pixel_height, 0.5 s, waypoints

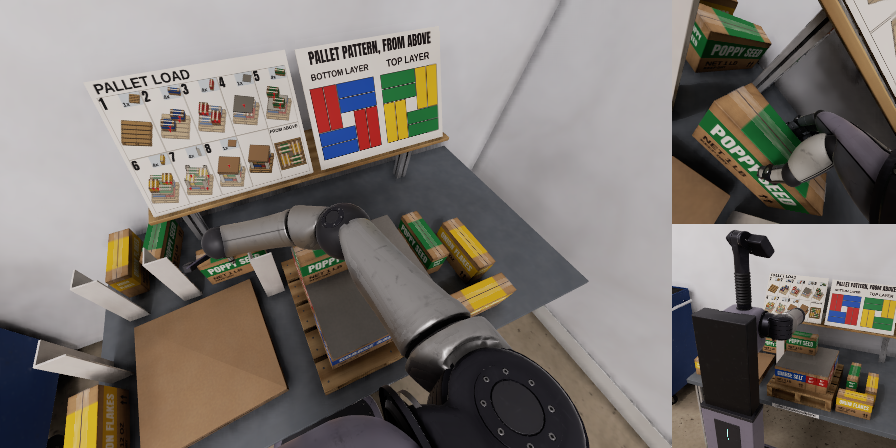R -295 652 396, 0 100 0, -40 0 92, 50, tips 14 9 105, 18 72 106, 4 72 105, -10 72 102. Base. Head -23 53. Camera 786, 0 80 60, 100 0 0

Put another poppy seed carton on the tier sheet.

R232211278496500498486t499522496i500488499m500493499r500495500 B500500500
